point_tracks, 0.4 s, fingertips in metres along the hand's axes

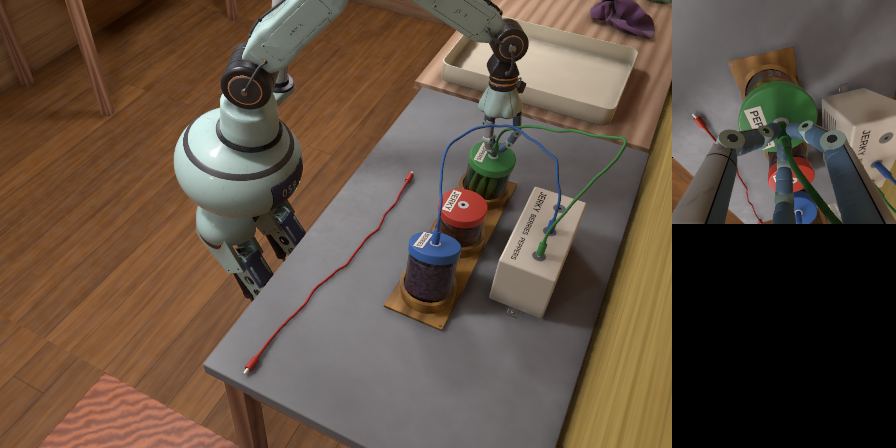R 368 -179 1497, 5 81 59, 34 54 -77, 9, tips 0 -13 146, 10 5 146, -11 7 146. Base. Camera 1106, 0 -70 -71
0: (500.2, 97.7, 1.426)
1: (491.5, 142.7, 1.508)
2: (498.1, 148.4, 1.485)
3 thumb: (0.000, -0.013, 0.146)
4 index: (0.010, 0.005, 0.146)
5 middle: (-0.011, 0.007, 0.146)
base: (0.000, 0.000, 0.000)

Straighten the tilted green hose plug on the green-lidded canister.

0: (499.0, 96.7, 1.427)
1: (488.8, 140.2, 1.516)
2: (499.7, 149.4, 1.479)
3 thumb: (0.000, 0.015, 0.128)
4 index: (-0.022, -0.013, 0.118)
5 middle: (0.022, -0.013, 0.117)
